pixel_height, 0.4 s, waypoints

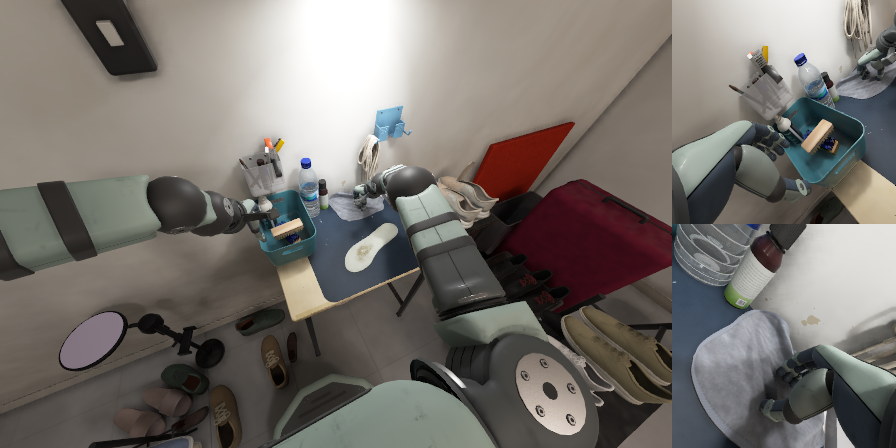R 93 622 633, 0 100 0, -40 0 92, 35, tips 13 15 105, 17 62 106, 4 63 105, -10 63 102. L -180 419 344, 20 98 8, 31 1 -95, 47, tips 12 -9 105, 18 -69 105, 4 -69 106, -11 -70 102. Camera 638, 0 76 65, 100 0 0

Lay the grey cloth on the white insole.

R358205011500500500487t500506500i500491500m500494500r500492500 L261227219500500500501t500500499i500499500m500500500r500500500
